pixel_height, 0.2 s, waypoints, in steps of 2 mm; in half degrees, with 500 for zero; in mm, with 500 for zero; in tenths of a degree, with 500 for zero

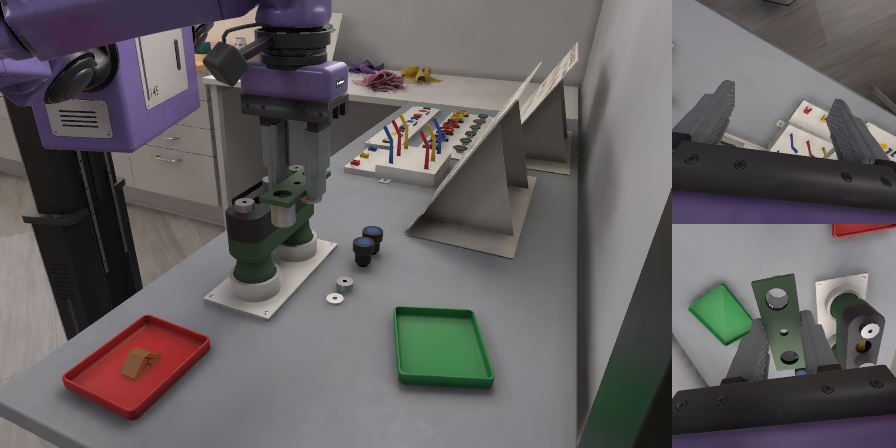R -38 193 472, 1 100 -1, -91 1 40, 34. L -100 155 1023, 0 100 0, 10 0 100, 94. Base. Camera 1269, 1 46 89, 100 -2 0

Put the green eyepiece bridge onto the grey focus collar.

R283155539501500501494 L285062557 B500500500
